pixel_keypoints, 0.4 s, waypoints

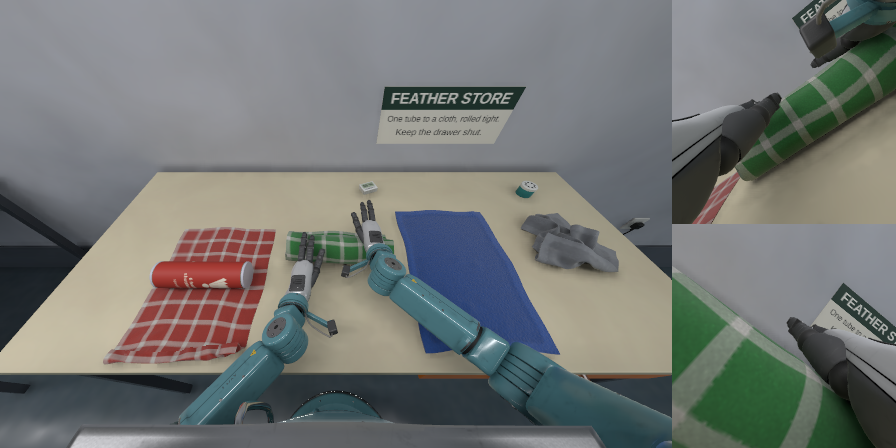R 84 38 703, -11 15 98, 7 -99 16, 29, tips 55 104 74, 27 143 97, 4 153 102. L -68 138 632, 10 13 99, 7 99 -14, 30, tips 55 -104 74, 27 -143 96, 5 -155 101. Base. Head 0 49. Camera 1372, 0 -66 -75

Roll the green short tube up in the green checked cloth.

R536508492525524495526505493t498501500i500499501m500500500 L464578502475583502474561501t501500500i500501501m499502502 B500500500
